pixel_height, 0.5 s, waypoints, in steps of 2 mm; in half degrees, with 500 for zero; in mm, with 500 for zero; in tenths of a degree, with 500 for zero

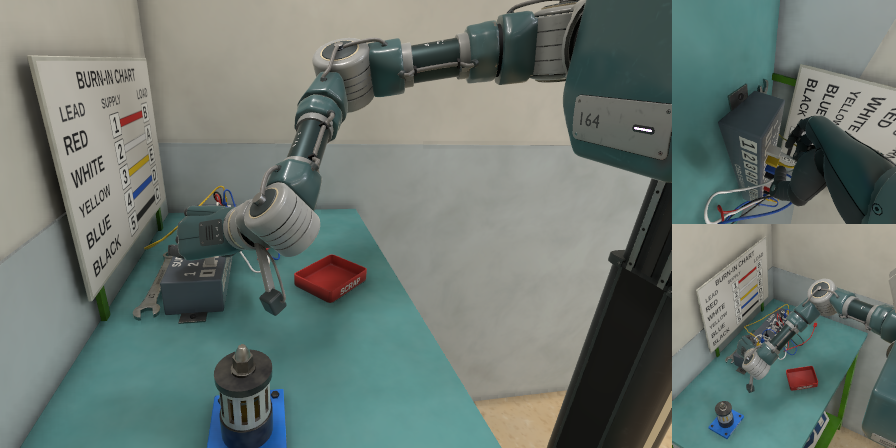R -197 288 570, -20 47 86, -97 2 -24, 17, tips 17 25 107, 17 70 108, 6 44 71, -10 41 62, -22 40 56. Base. Camera 1194, 2 39 92, 100 -4 0

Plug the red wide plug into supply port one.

R207239470499497499499t500500500i501499500m500500504r500499503l501499504 B500500500
